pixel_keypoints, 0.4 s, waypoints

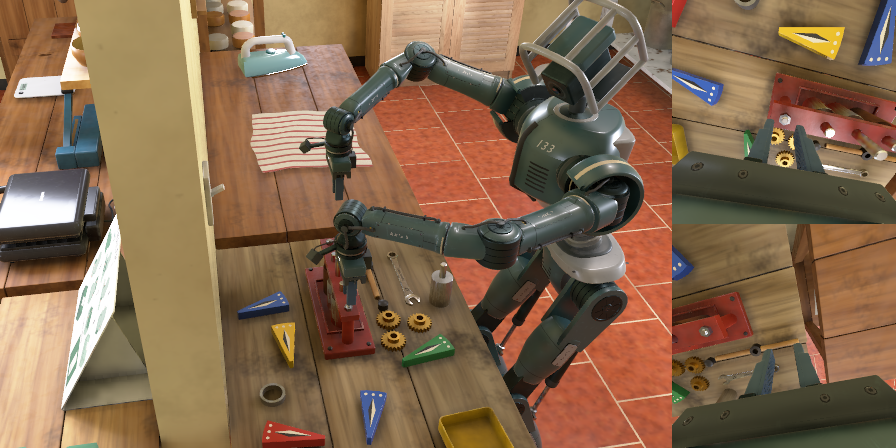R 5 -84 1974, -1 82 58, -17 -57 80, 28. L 30 158 1677, 0 82 58, -18 -57 80, 28. Base. Camera 1269, 1 -81 -58

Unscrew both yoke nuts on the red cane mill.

R498410482493475484502463482 L513540500510593500515614500 B500500500
